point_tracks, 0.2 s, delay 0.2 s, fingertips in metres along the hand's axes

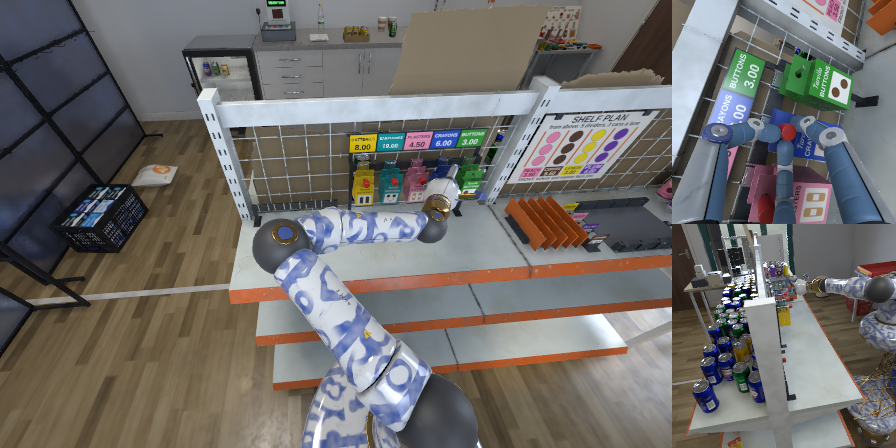R 320 -130 766, 46 -54 70, -16 73 67, 10, tips 0 -13 133, 15 8 150, -7 6 131. Base. Camera 681, 0 -68 -73
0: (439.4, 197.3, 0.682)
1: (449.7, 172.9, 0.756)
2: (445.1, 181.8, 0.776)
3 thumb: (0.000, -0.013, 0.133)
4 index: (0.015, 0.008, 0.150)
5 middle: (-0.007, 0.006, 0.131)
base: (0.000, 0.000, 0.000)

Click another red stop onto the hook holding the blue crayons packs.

0: (440.1, 198.5, 0.679)
1: (449.7, 175.4, 0.757)
2: (446.5, 181.3, 0.770)
3 thumb: (0.000, -0.012, 0.132)
4 index: (0.010, 0.005, 0.149)
5 middle: (-0.007, 0.006, 0.130)
